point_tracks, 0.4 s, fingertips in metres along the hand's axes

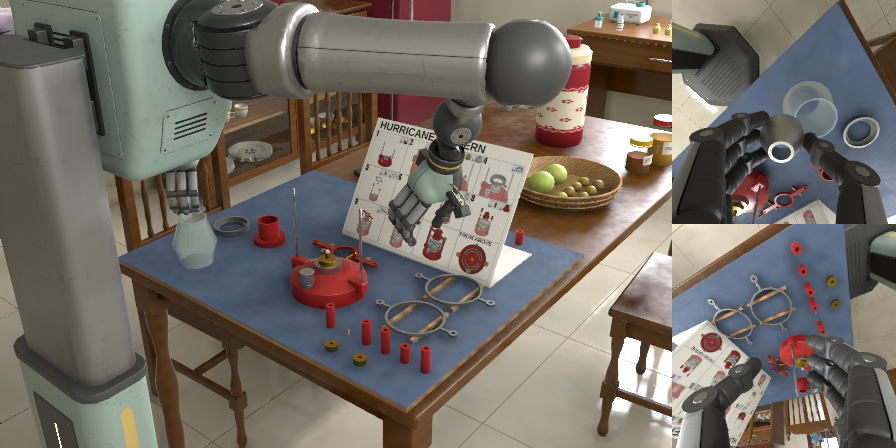R 153 2 1331, -15 69 70, -88 23 -42, 49, tips 0 -34 145, 23 32 147, 0 33 146, -23 33 147. L -327 -51 1643, 2 90 44, -6 -44 90, 43, tips 0 29 145, 23 -25 146, 0 -32 147, -23 -24 146. Base. Camera 863, -3 -90 -44
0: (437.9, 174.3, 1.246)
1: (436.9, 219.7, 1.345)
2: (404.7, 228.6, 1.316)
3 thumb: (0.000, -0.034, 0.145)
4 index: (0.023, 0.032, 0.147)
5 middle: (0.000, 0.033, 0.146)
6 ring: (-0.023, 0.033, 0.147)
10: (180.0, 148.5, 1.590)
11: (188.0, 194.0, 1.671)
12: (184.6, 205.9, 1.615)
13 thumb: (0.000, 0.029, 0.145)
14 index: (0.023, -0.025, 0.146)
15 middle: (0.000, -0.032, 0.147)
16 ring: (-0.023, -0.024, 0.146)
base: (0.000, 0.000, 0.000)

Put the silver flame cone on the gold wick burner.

0: (438.2, 174.3, 1.246)
1: (437.3, 219.6, 1.345)
2: (404.9, 228.5, 1.316)
3 thumb: (0.000, -0.035, 0.144)
4 index: (0.023, 0.033, 0.146)
5 middle: (0.000, 0.034, 0.146)
10: (211.6, 159.5, 1.527)
11: (214.6, 208.7, 1.599)
12: (220.8, 217.2, 1.558)
13 thumb: (0.000, 0.024, 0.144)
14 index: (0.023, -0.025, 0.147)
15 middle: (0.000, -0.024, 0.146)
16 ring: (-0.023, -0.025, 0.146)
